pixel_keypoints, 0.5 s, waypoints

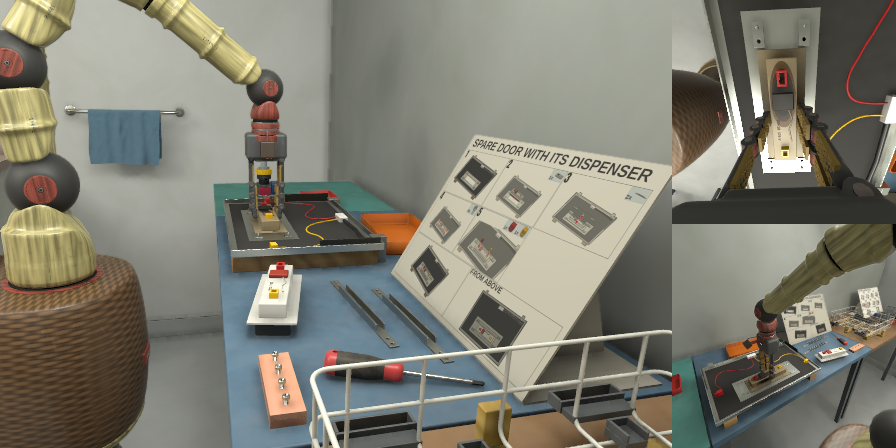R -165 -35 1185, -2 97 25, 97 -4 24, 40. Camera 301, 2 -97 -25

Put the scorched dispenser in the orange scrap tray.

R433380494423457495445456493
